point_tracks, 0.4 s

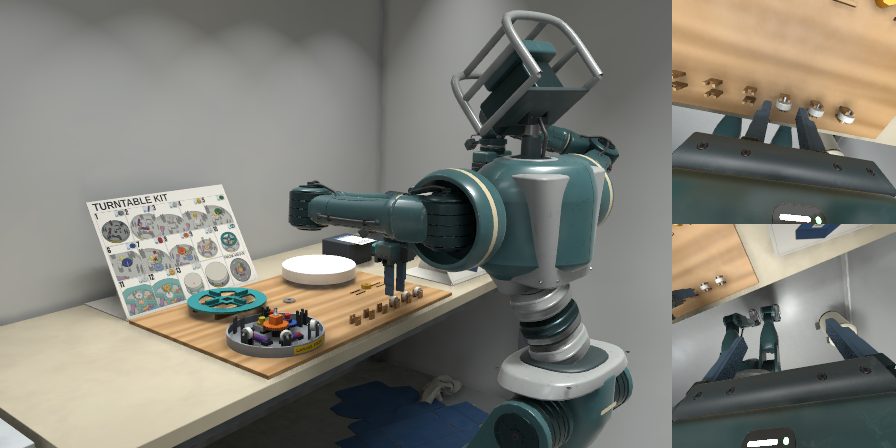R 398 -67 1674, 0 98 19, 73 -13 67, 110. L 144 158 1589, 0 98 20, 64 -15 75, 35. Base. Camera 531, 1 -98 -20
0: (491.5, 150.3, 1.651)
1: (474.4, 199.5, 1.631)
2: (503.2, 194.4, 1.718)
10: (395.0, 239.7, 1.564)
11: (400.3, 284.9, 1.610)
12: (387.3, 290.0, 1.568)
base: (0.000, 0.000, 0.000)

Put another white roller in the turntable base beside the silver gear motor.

10: (394.9, 248.6, 1.569)
11: (400.2, 293.4, 1.614)
12: (387.2, 298.8, 1.572)
